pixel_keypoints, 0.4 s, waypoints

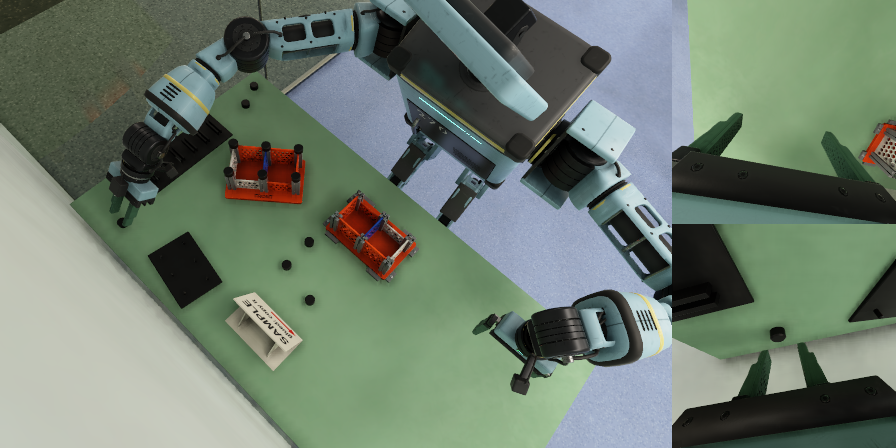R -511 -22 1037, -49 72 48, 74 64 -21, 38. L 335 254 877, -8 40 91, -74 -64 21, 110. Base. Camera 1028, 8 -40 -91

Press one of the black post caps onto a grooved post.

R301436525280480524295503524 L693673500 B500500500
